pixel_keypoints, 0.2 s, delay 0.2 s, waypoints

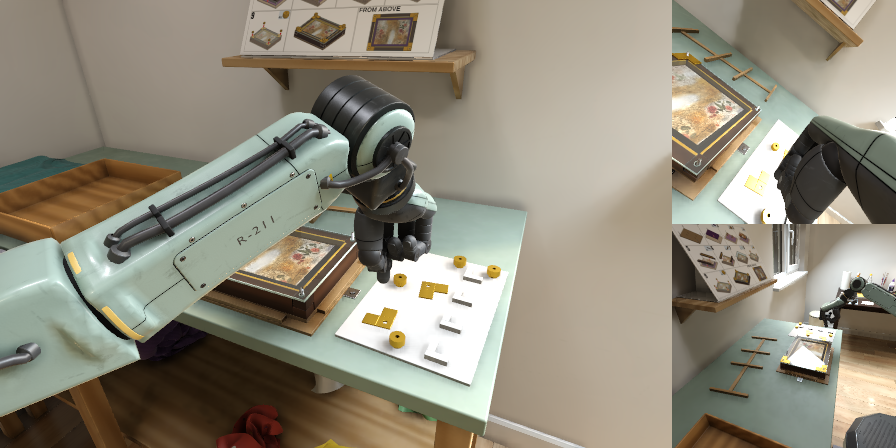R 68 67 554, 4 89 46, 45 -43 78, 0, tips 27 53 96, 23 57 149, 8 52 90, -14 48 80. Base. Camera 411, -3 -89 -46

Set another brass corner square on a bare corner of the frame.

R550451500545581492552564507t496478542i496543504m500500500r500500500 B499500500
